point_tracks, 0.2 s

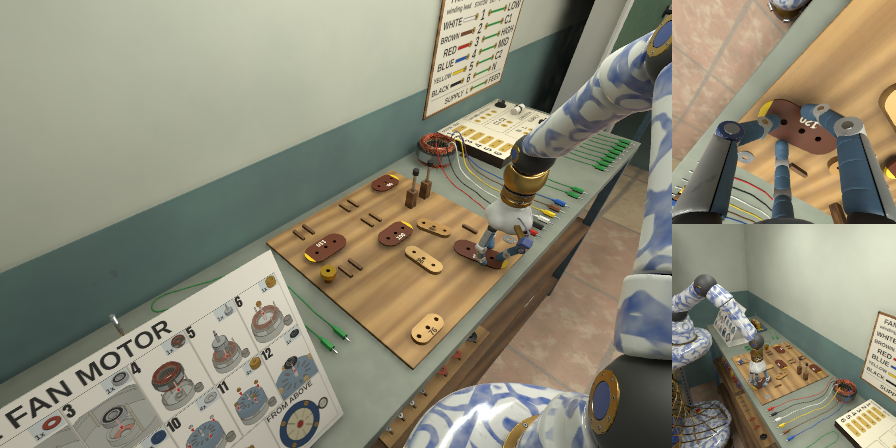R 350 65 843, -1 76 65, -85 -35 40, 36, tips 0 -14 146, 29 14 150, -29 13 149. Base. Camera 632, 0 -76 -65
0: (509.7, 210.1, 0.764)
1: (505.8, 257.1, 0.832)
2: (480.3, 247.4, 0.854)
3: (0.000, -0.014, 0.146)
4: (0.029, 0.014, 0.150)
5: (-0.029, 0.013, 0.149)
base: (0.000, 0.000, 0.000)

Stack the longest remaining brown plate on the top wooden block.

0: (513.2, 199.7, 0.746)
1: (505.4, 247.4, 0.817)
2: (486.1, 240.2, 0.833)
3: (0.000, -0.014, 0.147)
4: (0.017, 0.011, 0.147)
5: (-0.018, 0.012, 0.146)
